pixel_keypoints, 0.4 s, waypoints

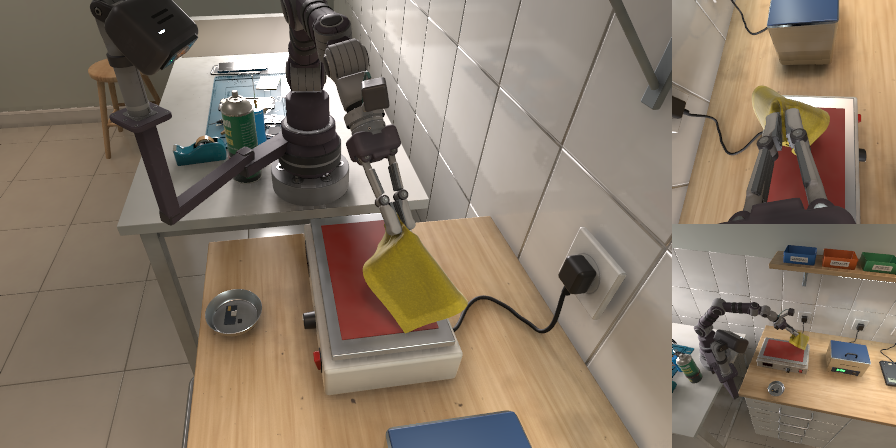R 70 -7 497, 31 95 -5, -91 28 -32, 4. Camera 526, 0 -76 -65

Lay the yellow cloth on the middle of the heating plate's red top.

R503396679526515740514521745
